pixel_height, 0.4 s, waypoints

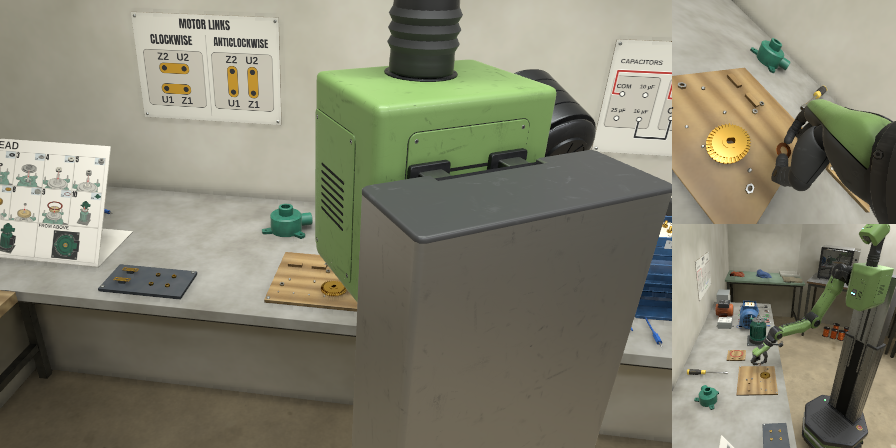R 77 731 1176, -2 100 2, -19 -2 98, 9, tips 18 29 107, 18 63 108, 6 45 63, -10 42 56. Base. Camera 767, 1 46 89, 100 -2 0

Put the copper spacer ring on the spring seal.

R352242089518507518491t500504497i501493497m500500500r500500500 B500500500
